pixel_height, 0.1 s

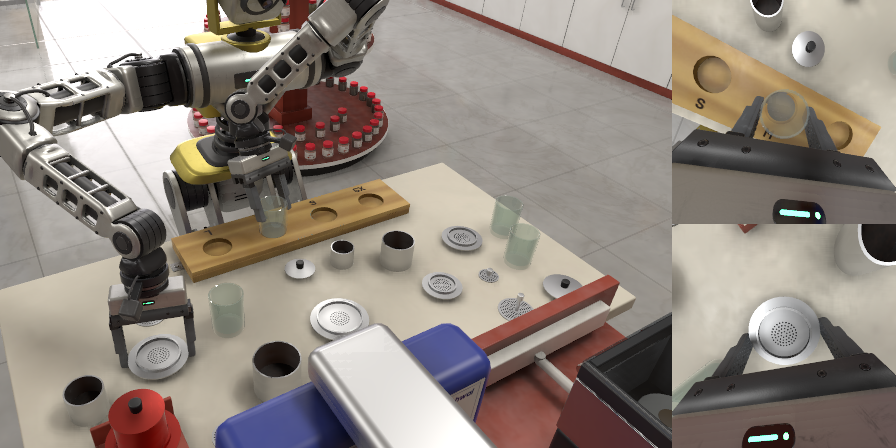R -252 722 643, 5 98 -20, -96 0 -27, 92. L -97 660 968, 27 92 -27, -70 0 -71, 56. Base. Camera 737, 2 58 81, 100 -4 0

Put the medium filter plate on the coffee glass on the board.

R157352015500500500490 L272209075501499501515 B500500500
